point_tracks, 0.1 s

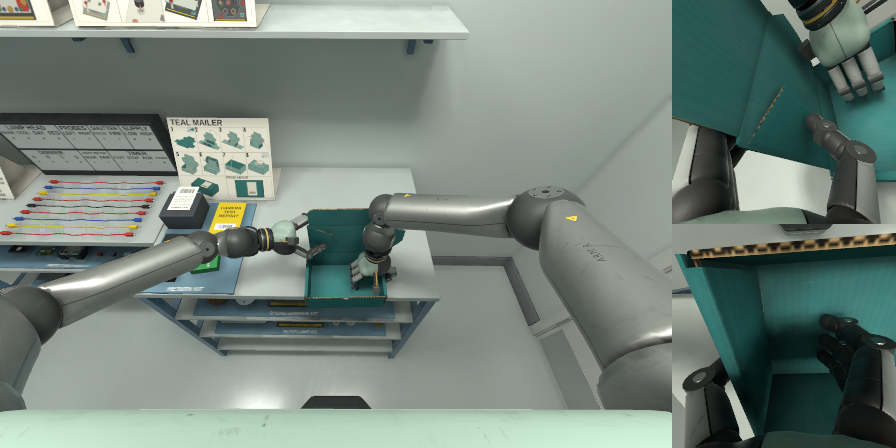R 110 172 839, 3 61 79, -100 5 0, 76, tips 0 -47 145, 23 46 146, 0 46 146, -23 46 147. L -40 29 768, 88 -7 48, 1 99 14, 47, tips 0 35 145, 23 -30 146, 0 -30 146, -23 -30 147. Base. Head 0 52. Camera 1639, 0 -62 -79
0: (373.8, 258.9, 0.744)
1: (386.0, 277.7, 0.839)
2: (355.1, 279.2, 0.839)
3: (0.000, -0.047, 0.145)
4: (0.023, 0.046, 0.146)
5: (0.000, 0.046, 0.146)
6: (-0.023, 0.046, 0.147)
10: (279.7, 237.2, 0.710)
11: (321.0, 244.8, 0.772)
12: (320.7, 221.5, 0.763)
13: (0.000, 0.035, 0.145)
14: (0.023, -0.030, 0.146)
15: (0.000, -0.030, 0.146)
16: (-0.023, -0.030, 0.147)
base: (0.000, 0.000, 0.000)
head: (0.000, 0.908)

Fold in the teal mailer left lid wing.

0: (372.2, 261.7, 0.753)
1: (386.8, 279.8, 0.846)
2: (354.9, 281.7, 0.850)
3: (0.000, -0.048, 0.145)
4: (0.023, 0.054, 0.147)
5: (0.000, 0.050, 0.147)
6: (-0.023, 0.045, 0.148)
10: (280.5, 237.6, 0.713)
11: (321.5, 242.8, 0.776)
12: (321.2, 222.3, 0.766)
13: (0.000, 0.029, 0.144)
14: (0.023, -0.026, 0.146)
15: (0.000, -0.027, 0.146)
16: (-0.023, -0.027, 0.147)
